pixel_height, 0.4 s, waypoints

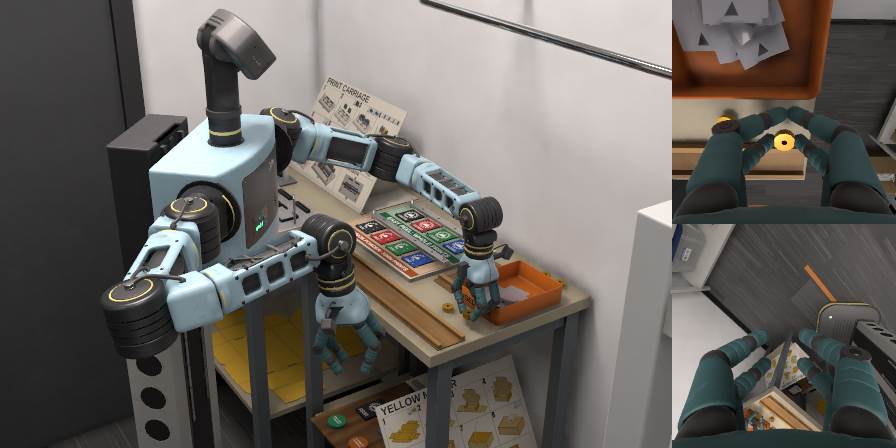R 14 828 1188, 17 98 -4, -96 17 23, 30, tips 19 -23 131, 19 23 131, -19 23 131, -19 -23 131. L 278 989 1599, 0 100 0, 51 0 -86, 0, tips 18 11 128, 19 -5 126, -19 -17 131, -19 18 131. Base. Camera 1018, -1 44 90, 100 2 0

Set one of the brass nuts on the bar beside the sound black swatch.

R352359191500500500501t500500500i500501501m500500500r500499499 L466275065500515501500t500495497i500507495m500523489r500477490 B500500500
